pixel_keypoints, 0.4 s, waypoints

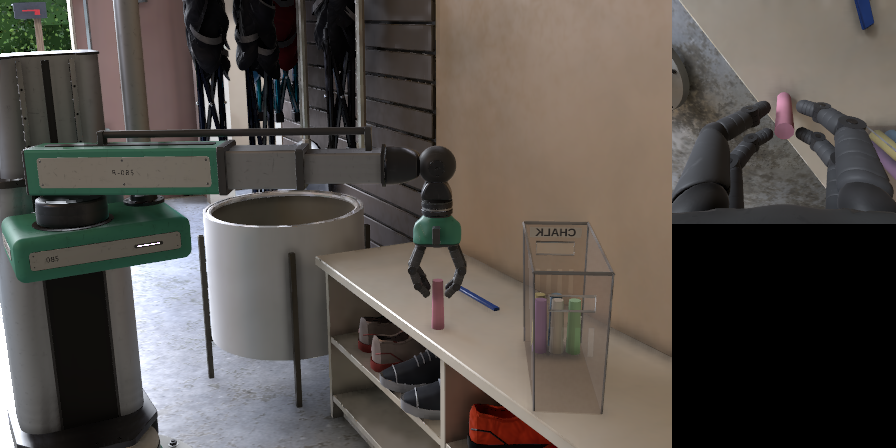R 201 126 1672, 4 97 25, 99 1 -16, 28, tips 18 -22 147, 18 22 147, -18 22 147, -18 -22 147. Camera 632, -3 -97 -25

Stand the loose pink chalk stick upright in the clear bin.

R600535506587620506614621506t500500500i500500500m500500500r500500500
